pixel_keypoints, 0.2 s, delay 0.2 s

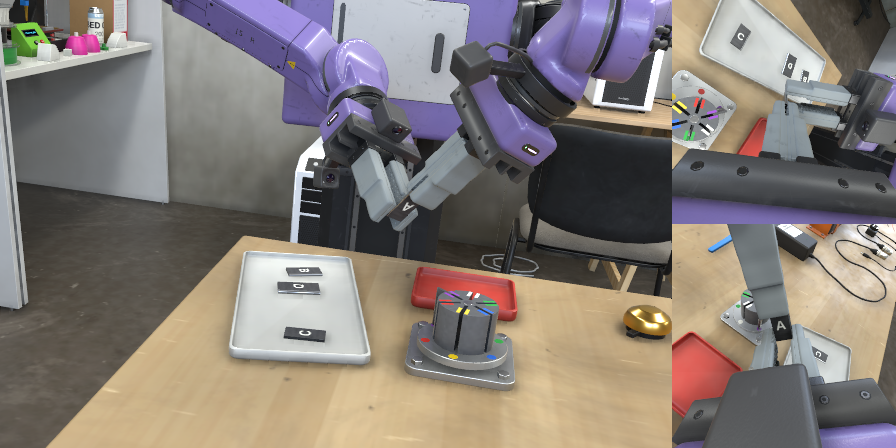R 55 -15 751, 20 73 -65, -76 -31 -57, 19. L 86 -32 725, -62 61 50, -20 -73 65, 2. Camera 331, 9 -94 -32

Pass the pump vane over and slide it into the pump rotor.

R528357500573487504536464496 L683318500587438498592458502
